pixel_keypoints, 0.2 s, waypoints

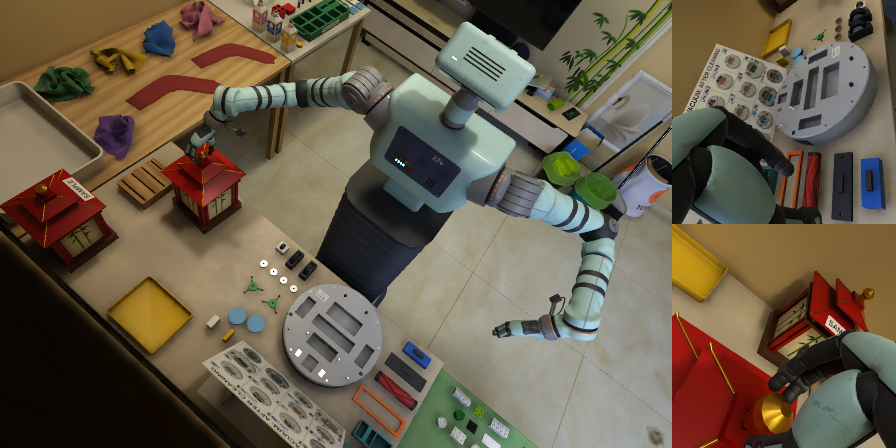R -413 -213 1225, -22 47 85, -78 44 -44, 35, tips 13 15 105, 20 63 106, 6 63 106. L 466 306 1108, -23 48 85, 97 8 22, 18, tips 13 -18 104, 13 -60 106, 5 -37 63. Base. Camera 1320, 22 -48 -85

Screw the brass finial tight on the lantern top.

R364356500372387501361404497t500500500i500500500m500500500 L692644500670662500658661500t500500500i500499500m500500500 B500500500
